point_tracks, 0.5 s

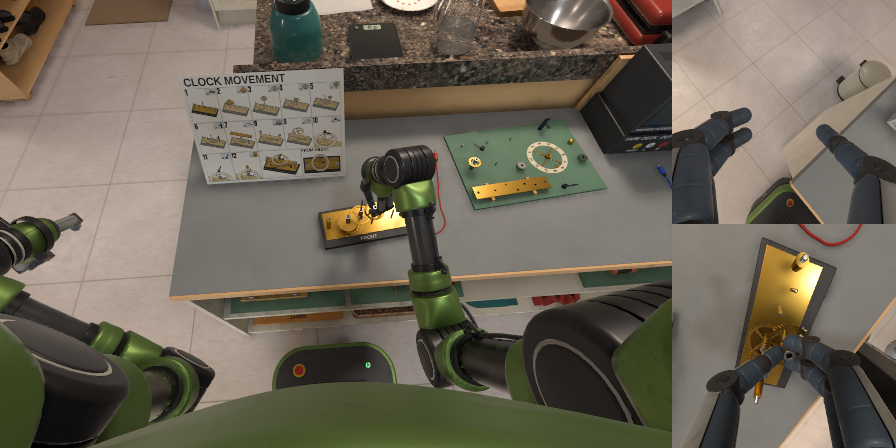R 97 -46 819, 1 49 87, 57 71 -41, 0, tips 0 -8 146, 12 8 147, -12 6 147. L -560 34 639, -41 5 91, 66 -68 33, 67, tips 0 43 145, 12 -41 147, -12 -41 147. Base. Camera 823, 0 -45 -90
0: (377.9, 175.5, 0.714)
1: (370.6, 202.1, 0.823)
2: (375.4, 207.5, 0.815)
3: (0.000, -0.008, 0.146)
4: (0.012, 0.008, 0.147)
5: (-0.012, 0.006, 0.147)
10: (25.0, 240.0, 0.529)
11: (73.7, 225.5, 0.653)
12: (32.1, 255.7, 0.624)
13: (0.000, 0.043, 0.145)
14: (0.012, -0.041, 0.147)
15: (-0.012, -0.041, 0.147)
base: (0.000, 0.000, 0.000)

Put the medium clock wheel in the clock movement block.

0: (377.0, 178.8, 0.725)
1: (369.9, 204.4, 0.834)
2: (374.6, 209.8, 0.825)
3: (0.000, -0.003, 0.143)
4: (0.012, 0.004, 0.145)
5: (-0.012, 0.002, 0.145)
10: (25.0, 240.0, 0.529)
11: (73.5, 225.5, 0.653)
12: (32.1, 255.7, 0.624)
13: (0.000, 0.042, 0.145)
14: (0.012, -0.041, 0.146)
15: (-0.012, -0.041, 0.146)
